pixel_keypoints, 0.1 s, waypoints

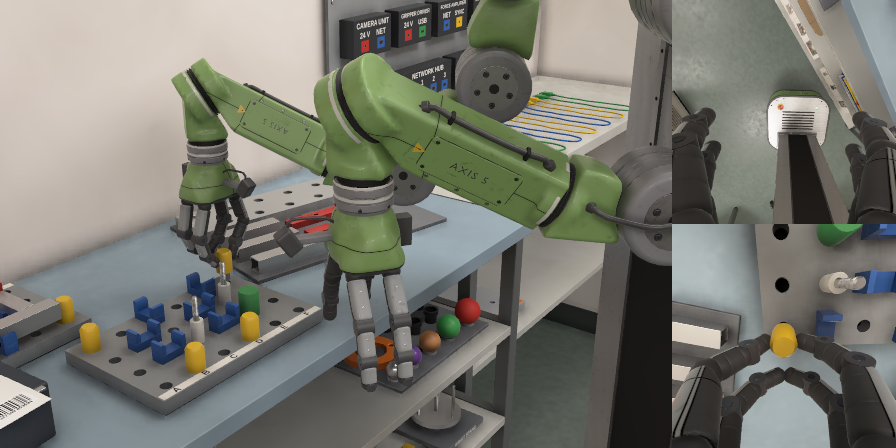R -187 43 1328, 1 93 37, -62 30 -72, 19, tips 18 -18 147, 18 18 147, -18 7 143, -18 -7 143. L 30 120 905, 2 93 38, -26 -36 90, 126, tips 18 74 147, 18 -74 147, -18 -74 147, -18 74 147. Base. Camera 606, -2 -93 -38

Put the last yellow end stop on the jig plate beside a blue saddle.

R374435502385540498374549506t500505499i500493498m500505502r500495502 L527512500509623500549722500 B500500500
